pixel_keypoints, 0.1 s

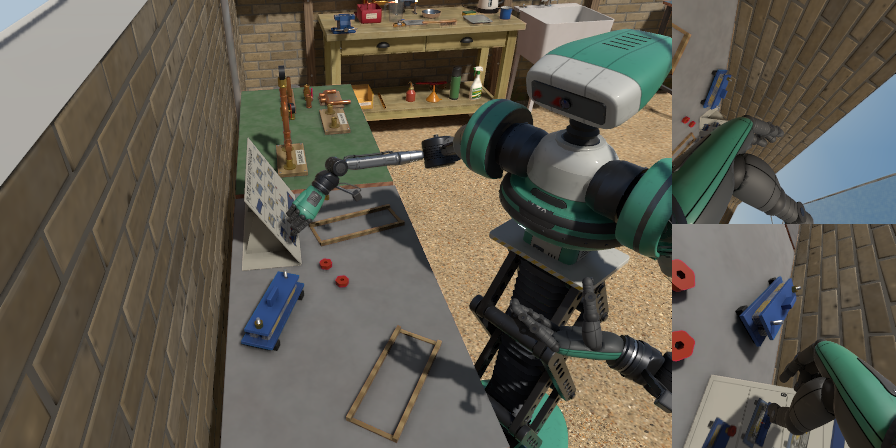R -120 13 1518, -54 59 60, -26 56 -79, 17, tips 15 24 124, 15 70 125, 6 43 74, -10 40 66, -22 39 59. L 349 119 818, -47 -88 -7, 83 -41 -39, 96, tips 15 12 123, 21 -106 124, 4 -106 125, -13 -107 122, -28 -104 102. Base. Camera 1028, -2 -81 -58

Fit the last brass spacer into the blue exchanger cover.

R484455528467484532461496529t500500500i500500500m500500500r500500500l500500500 L745703500 B500500500
